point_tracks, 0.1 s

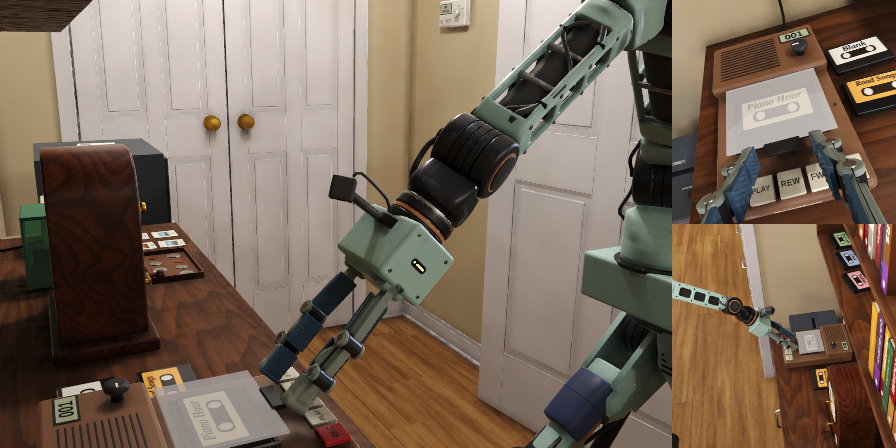R -42 143 630, -65 76 -11, -41 -22 89, 56. Camera 367, 0 -97 -24
0: (371.5, 276.7, 0.643)
1: (306.1, 390.5, 0.596)
2: (278.1, 356.7, 0.663)

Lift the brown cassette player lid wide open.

0: (366.6, 281.4, 0.642)
1: (300.6, 395.5, 0.595)
2: (273.1, 361.3, 0.662)
